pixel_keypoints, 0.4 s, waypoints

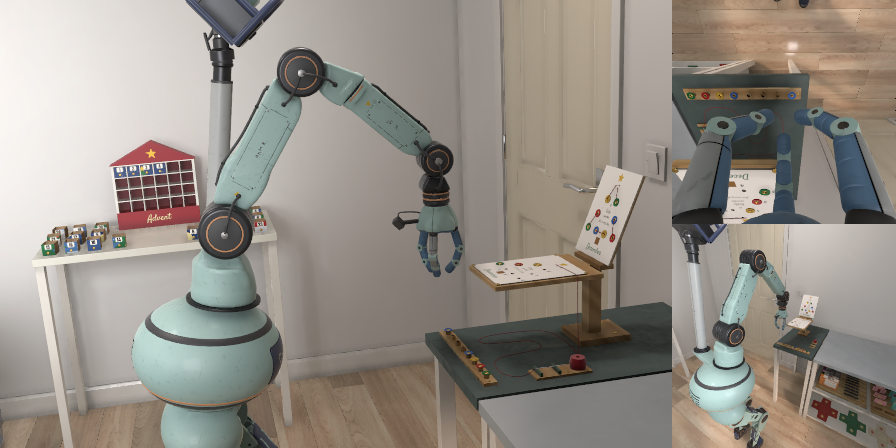R 234 100 1799, 7 97 23, 35 -24 91, 28, tips 0 -22 147, 19 11 146, -19 11 146. Base. Camera 1517, -7 -97 -24

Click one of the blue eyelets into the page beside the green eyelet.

R603553525603633523608621526t500500500i500500500m500500500 B500500500
